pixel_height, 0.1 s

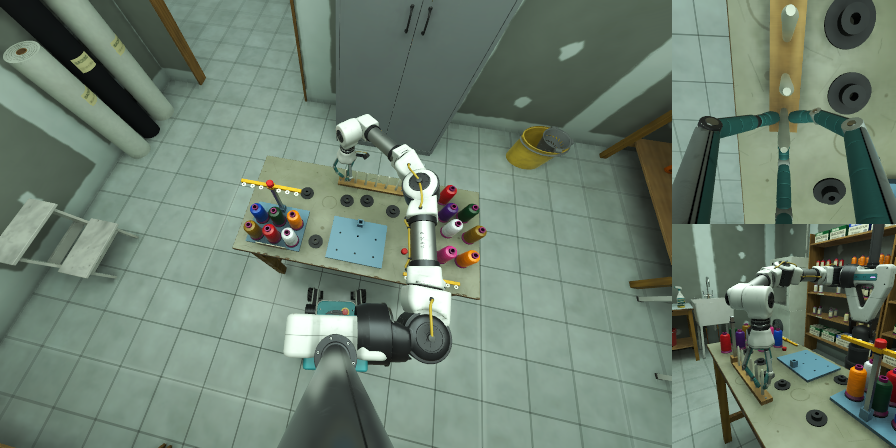R 43 974 621, 0 100 0, -64 0 -77, 14, tips 0 -13 200, 12 6 200, -12 6 200. Base. Camera 1033, 0 93 36, 100 0 0

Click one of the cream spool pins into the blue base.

R345175058500500500486t500506500i495497500m505497500 B500500500
